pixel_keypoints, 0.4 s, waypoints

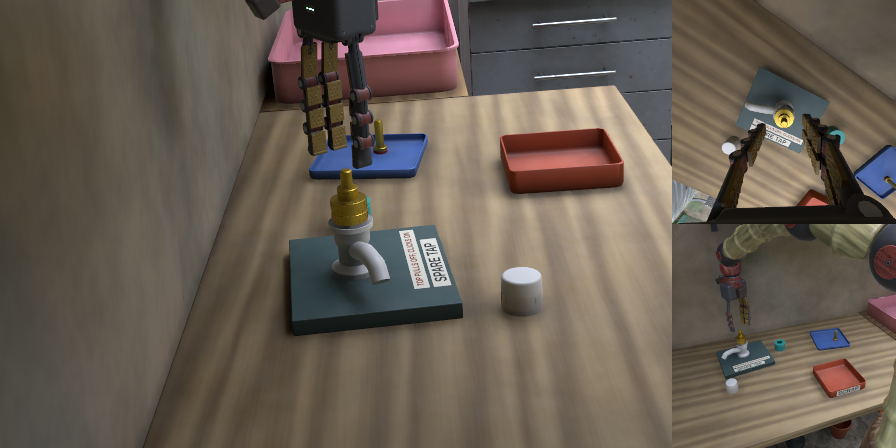R 8 -90 1187, 8 92 39, -52 -29 80, 59. Camera 559, -9 -92 -39

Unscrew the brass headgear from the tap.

R504308523
